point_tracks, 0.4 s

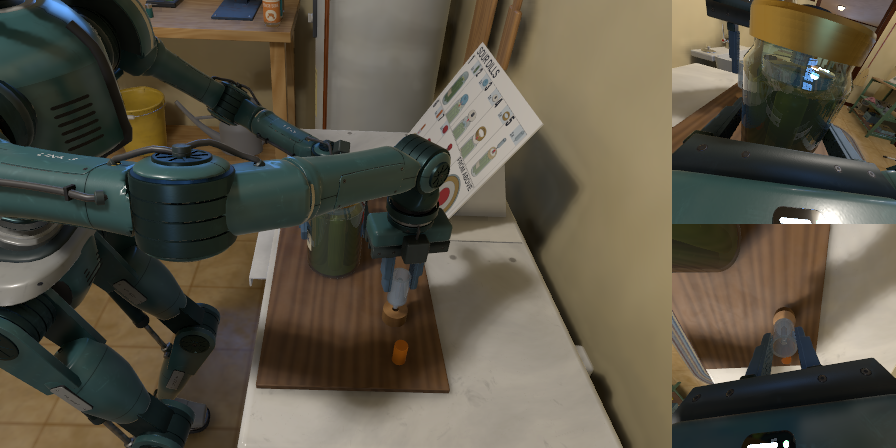R 98 88 710, -3 78 62, 98 -8 15, 30. L -1 11 810, 8 70 -71, -100 2 -9, 97. Base. Camera 608, 4 -78 -63
0: (409.1, 218.4, 0.636)
1: (382.8, 281.6, 0.706)
2: (414.4, 278.4, 0.714)
10: (329.2, 185.4, 0.895)
11: (300.7, 230.0, 0.805)
12: (367.3, 228.4, 0.815)
base: (0.000, 0.000, 0.000)

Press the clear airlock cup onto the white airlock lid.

0: (406.0, 168.5, 0.605)
1: (388.4, 239.0, 0.678)
2: (402.4, 237.8, 0.681)
10: (329.5, 185.3, 0.895)
11: (303.8, 230.0, 0.805)
12: (364.8, 228.5, 0.815)
